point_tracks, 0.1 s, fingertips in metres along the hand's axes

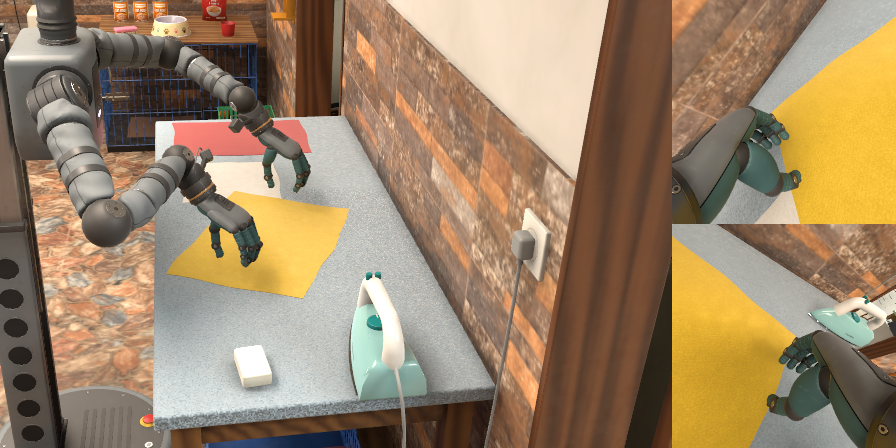R -205 60 1707, -3 89 45, 97 13 -18, 46, tips 15 16 124, 21 77 125, 4 78 125, -12 78 122, -27 81 109. L -124 -94 2014, -3 89 46, -97 -13 19, 47, tips 15 -16 124, 21 -78 125, 4 -78 125, -12 -79 122, -28 -81 109. Camera 1684, 4 -89 -46
0: (232.4, 198.9, 1.653)
1: (218.0, 250.4, 1.713)
2: (249.3, 254.9, 1.701)
3 thumb: (0.015, 0.016, 0.124)
4 index: (0.021, 0.077, 0.125)
5 middle: (0.004, 0.078, 0.125)
6 ring: (-0.012, 0.078, 0.122)
7 little: (-0.027, 0.081, 0.109)
10: (283.1, 136.1, 1.959)
11: (269.6, 181.6, 2.020)
12: (296.4, 185.0, 2.007)
13 thumb: (0.015, -0.016, 0.124)
14 index: (0.021, -0.078, 0.125)
15 middle: (0.004, -0.078, 0.125)
16 ring: (-0.012, -0.079, 0.122)
17 little: (-0.028, -0.081, 0.109)

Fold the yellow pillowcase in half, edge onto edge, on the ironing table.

0: (232.7, 200.8, 1.655)
1: (218.1, 252.2, 1.715)
2: (249.7, 256.8, 1.703)
4 index: (0.021, 0.078, 0.125)
7 little: (-0.027, 0.080, 0.109)
10: (283.2, 138.0, 1.962)
11: (269.7, 183.4, 2.023)
12: (296.5, 186.8, 2.010)
16 ring: (-0.012, -0.078, 0.122)
